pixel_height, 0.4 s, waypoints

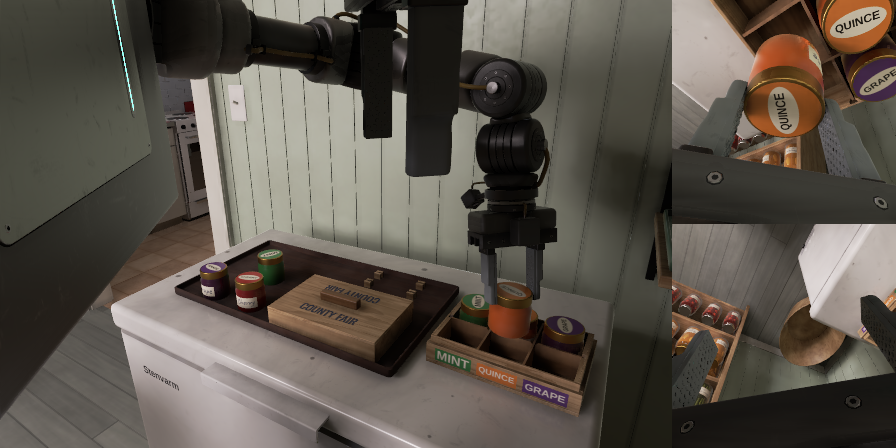R 36 41 270, 0 100 0, -11 0 99, 110. L 243 321 561, 3 98 -21, 99 0 16, 55. Camera 459, -1 34 94, 100 4 0

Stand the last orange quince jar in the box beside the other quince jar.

R397132418500500500500 L509307113500500500490
